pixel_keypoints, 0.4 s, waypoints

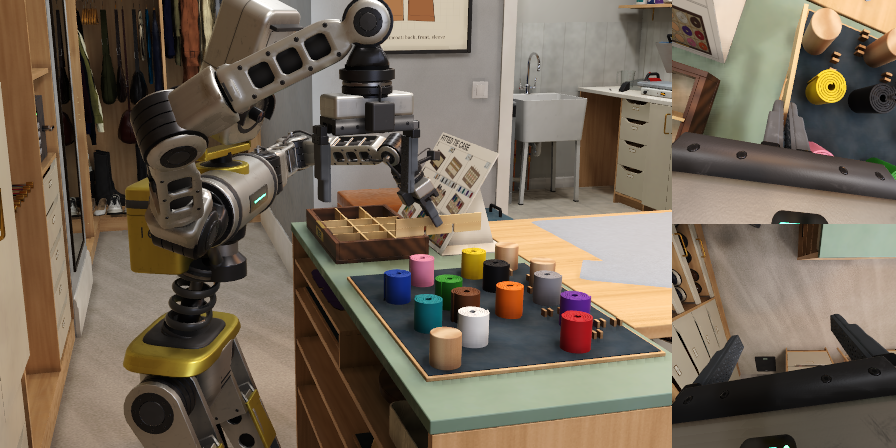R 40 -47 1049, 1 97 25, 90 -11 41, 110. L 239 -8 1941, 50 78 37, 32 22 -92, 4. Base. Camera 602, -1 -97 -24

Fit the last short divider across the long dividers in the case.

R530305500 L543420568567477568565475564 B500500500
